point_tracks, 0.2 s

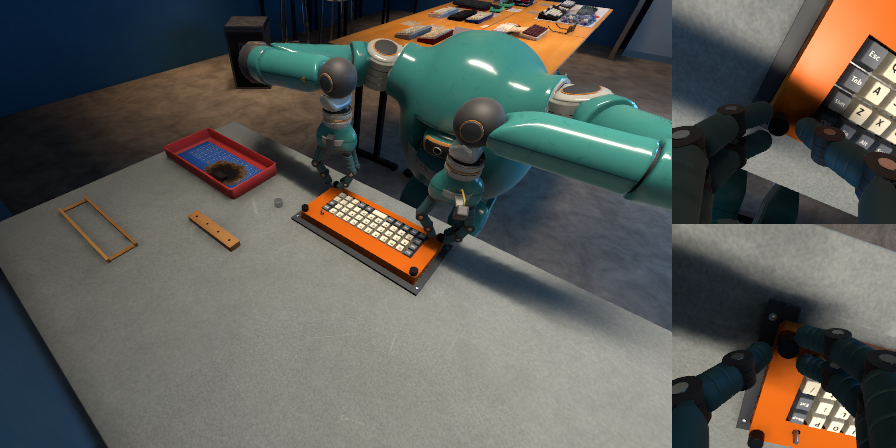R -2 -105 763, -2 72 70, 94 25 -23, 16, tips 0 -17 145, 12 16 146, -12 16 146. L 209 17 641, -2 72 70, -97 -17 15, 16, tips 0 17 146, 12 -16 146, -12 -16 146. Base. Camera 501, 1 -72 -69
0: (335.4, 133.0, 0.680)
1: (327.2, 177.2, 0.767)
2: (341.2, 180.6, 0.759)
3: (0.000, -0.017, 0.145)
4: (0.012, 0.016, 0.146)
5: (-0.012, 0.016, 0.146)
10: (456.2, 183.4, 0.557)
11: (430.3, 230.1, 0.643)
12: (448.5, 233.1, 0.638)
13: (0.000, 0.017, 0.146)
14: (0.012, -0.016, 0.146)
15: (-0.012, -0.016, 0.146)
base: (0.000, 0.000, 0.000)

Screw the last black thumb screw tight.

0: (335.5, 133.4, 0.678)
1: (326.7, 180.0, 0.759)
2: (341.6, 178.9, 0.764)
10: (456.1, 183.9, 0.556)
11: (431.8, 234.1, 0.635)
12: (447.6, 230.7, 0.643)
13: (0.000, 0.016, 0.145)
